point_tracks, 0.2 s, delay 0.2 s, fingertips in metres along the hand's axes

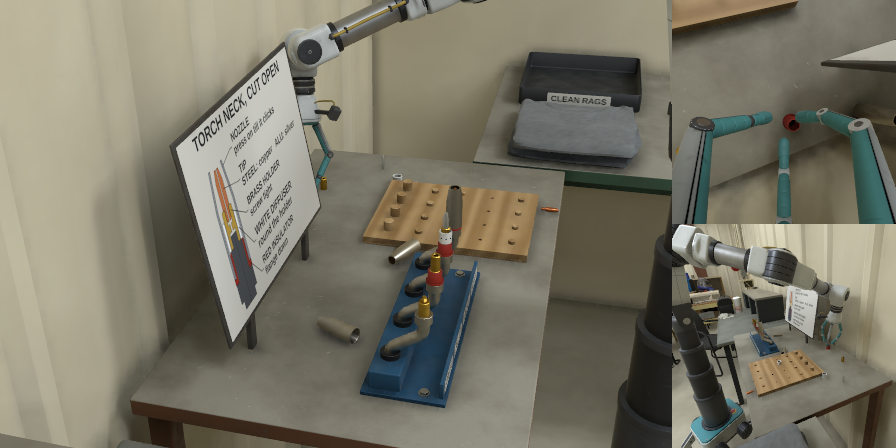R -72 -62 1815, 0 97 25, -89 11 -45, 35, tips 0 -24 199, 21 12 200, -21 12 199. Base. Camera 869, -2 -88 -48
0: (299.5, 134.0, 1.785)
1: (311.9, 191.1, 1.827)
2: (287.6, 193.7, 1.803)
3 thumb: (0.000, -0.024, 0.199)
4 index: (0.021, 0.012, 0.200)
5 middle: (-0.021, 0.012, 0.199)
base: (0.000, 0.000, 0.000)

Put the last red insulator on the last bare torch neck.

0: (293.6, 148.2, 1.789)
1: (304.8, 204.9, 1.830)
2: (283.0, 207.4, 1.808)
3 thumb: (0.000, -0.021, 0.199)
4 index: (0.017, 0.009, 0.199)
5 middle: (-0.017, 0.010, 0.199)
